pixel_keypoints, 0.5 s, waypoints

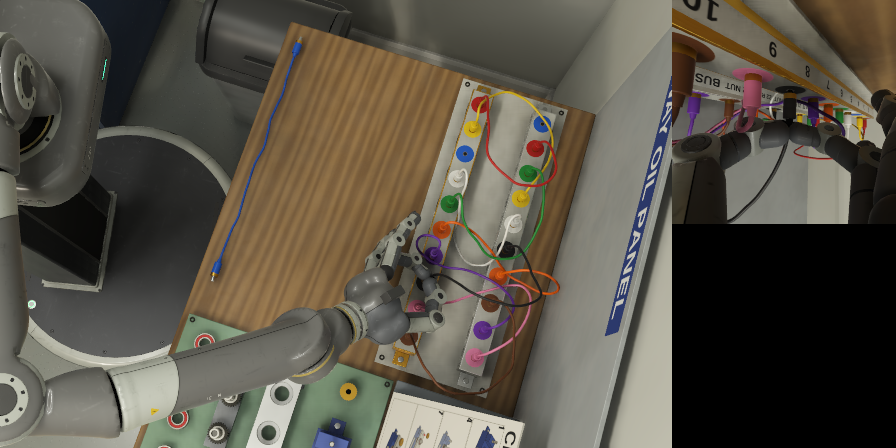R 152 88 1359, 71 -29 64, -51 -84 19, 0, tips 0 -7 157, 30 94 176, 0 14 159, -30 95 176. Base. Camera 1408, 0 -23 -97

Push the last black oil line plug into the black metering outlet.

R542622511596593511588574511t500508495i500500500m500487493r500500500 B500500500
